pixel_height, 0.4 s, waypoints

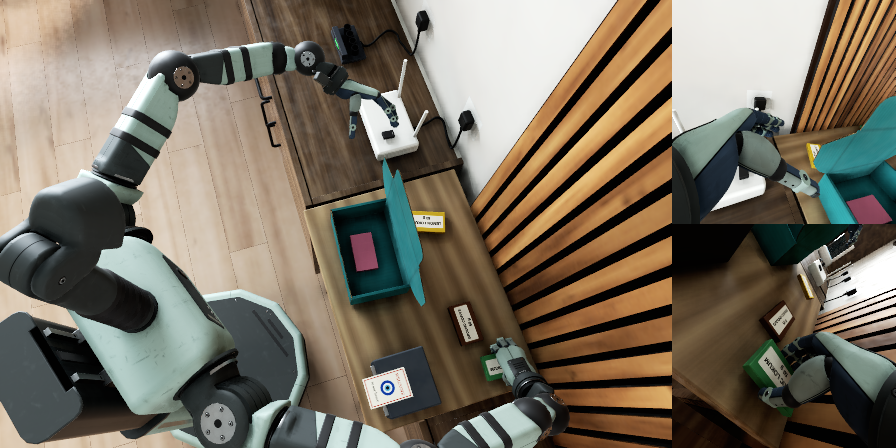R 360 1103 67, 12 99 2, -25 1 97, 47, tips 13 9 104, 18 68 105, 3 68 105, -10 68 102. L 85 945 552, 26 50 -83, -95 0 -30, 81, tips 13 10 103, 18 -89 104, 3 -90 105, -11 -90 102. Base. Camera 1135, 0 94 33, 100 0 0

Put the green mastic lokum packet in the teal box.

R441347109478547513485t500518497i500490499m500494499r500497500 L372127191i500500500 B500500500
